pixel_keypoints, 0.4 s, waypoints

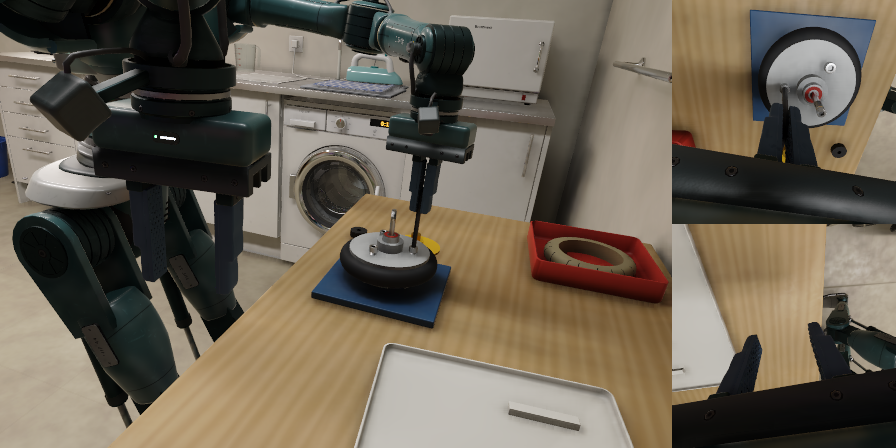R -112 34 363, -8 92 38, -98 -15 15, 49. L 123 -30 685, -7 92 38, -87 -24 43, 5. Base. Camera 371, 6 -92 -38

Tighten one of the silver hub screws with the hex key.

R346329501 L598345496582465503588473492 B500500500
